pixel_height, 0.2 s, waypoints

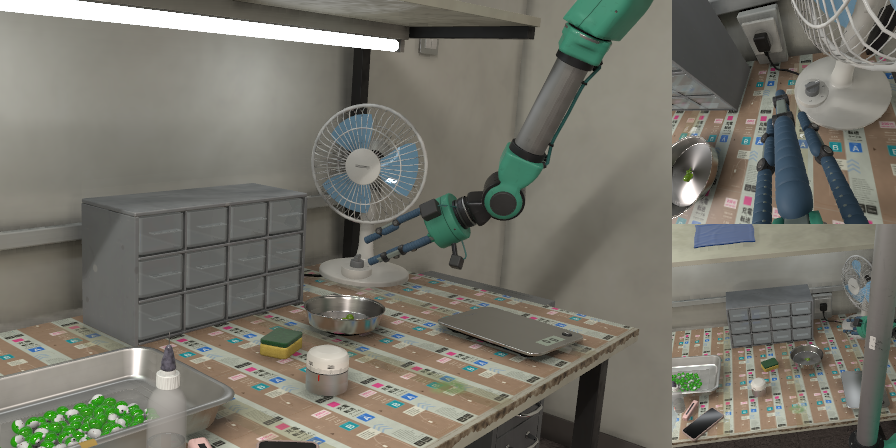R 105 356 1565, -80 50 33, 15 -37 92, 46. Camera 450, 1 19 98, 100 -5 0

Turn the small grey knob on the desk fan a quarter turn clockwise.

R377251083509495508500
